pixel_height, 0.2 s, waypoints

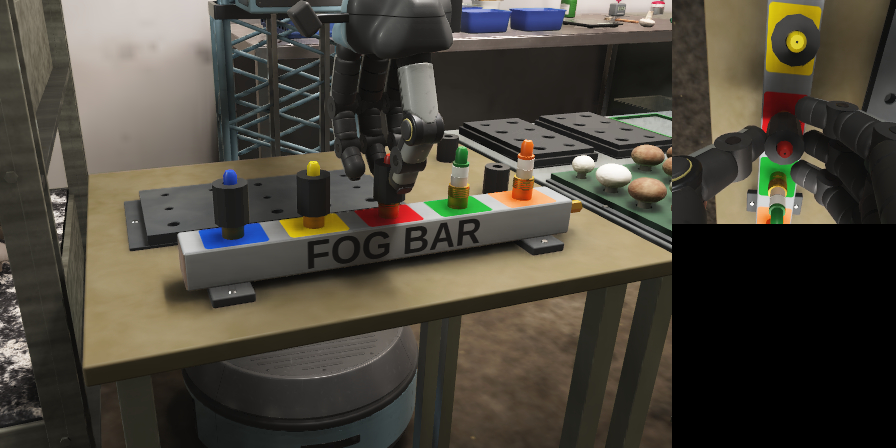R 55 185 599, 0 100 0, -37 0 93, 27, tips 0 -26 176, 30 17 176, 0 25 178, -30 18 176. Camera 293, 0 39 92, 100 0 0

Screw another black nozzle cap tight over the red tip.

R388160107500534500499t500500499i500501501m500501500r500501501
